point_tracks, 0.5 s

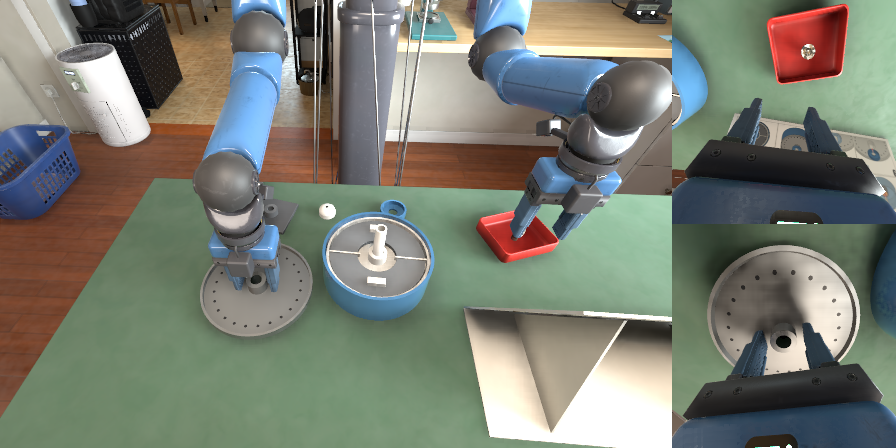R -138 99 586, -1 68 73, 100 4 -3, 51. L 332 6 549, -1 68 73, 100 5 -3, 60. Base. Camera 524, 1 -68 -73
0: (242.3, 234.7, 0.498)
1: (235.6, 278.9, 0.587)
2: (276.1, 280.8, 0.585)
10: (578.3, 167.9, 0.461)
11: (563.4, 228.0, 0.548)
12: (513.7, 225.6, 0.550)
base: (0.000, 0.000, 0.000)

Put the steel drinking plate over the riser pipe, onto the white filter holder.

0: (241.9, 234.8, 0.498)
1: (249.6, 279.8, 0.586)
2: (261.0, 280.3, 0.586)
10: (578.4, 167.9, 0.461)
11: (563.4, 228.0, 0.548)
12: (513.7, 225.6, 0.550)
